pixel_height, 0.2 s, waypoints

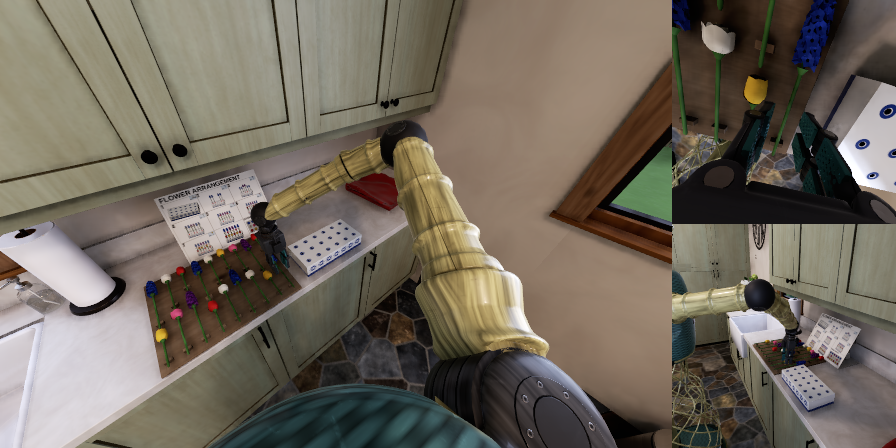R -223 686 577, 8 99 -10, 77 0 63, 35. Base. Camera 761, 0 64 77, 100 0 0

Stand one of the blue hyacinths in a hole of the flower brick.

R280267055500500500487 B500500500
